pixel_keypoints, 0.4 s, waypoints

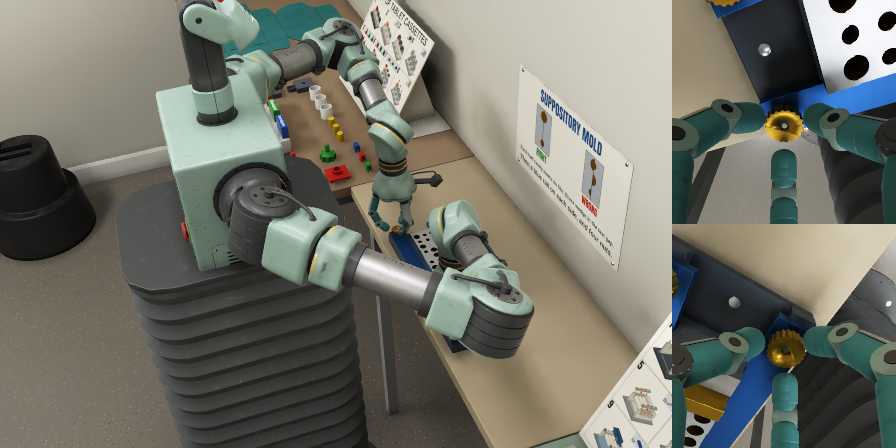R 229 189 1535, 10 79 61, -95 25 -17, 30, tips 0 -23 146, 20 11 146, -19 12 146. L 135 2 1792, 10 79 61, 45 51 -73, 30, tips 0 23 146, 20 -11 146, -20 -12 147. Base. Camera 1164, -10 -79 -61

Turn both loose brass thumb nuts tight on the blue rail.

R618577500618632511620662489t500500500i500500500m500500499 L556434500570497510548502490t500500500i500500500m500500500 B500500500
